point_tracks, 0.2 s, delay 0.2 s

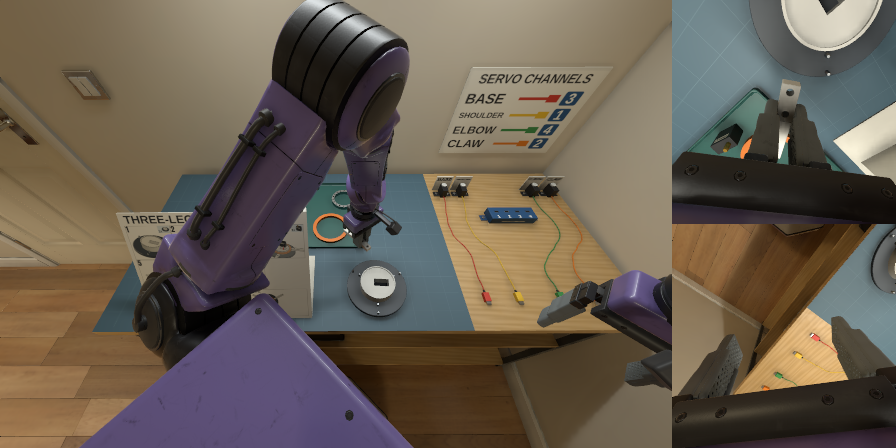R 345 161 334, 0 62 79, -73 -54 42, 94. L 70 45 702, 2 61 79, -80 49 -36, 15. Base. Head 43 52. Camera 1478, 0 -62 -79
0: (689.4, 312.5, 0.240)
1: (642.3, 375.3, 0.310)
2: (543.7, 312.8, 0.358)
10: (362.8, 211.4, 0.607)
11: (355.0, 242.0, 0.695)
12: (364.4, 235.7, 0.708)
base: (0.000, 0.000, 0.000)
head: (0.749, 0.906)

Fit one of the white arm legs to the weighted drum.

0: (689.5, 312.8, 0.240)
1: (642.1, 375.4, 0.310)
2: (543.6, 312.9, 0.358)
10: (380.5, 239.1, 0.571)
11: (372.0, 267.1, 0.660)
12: (375.5, 261.7, 0.671)
head: (0.748, 0.907)
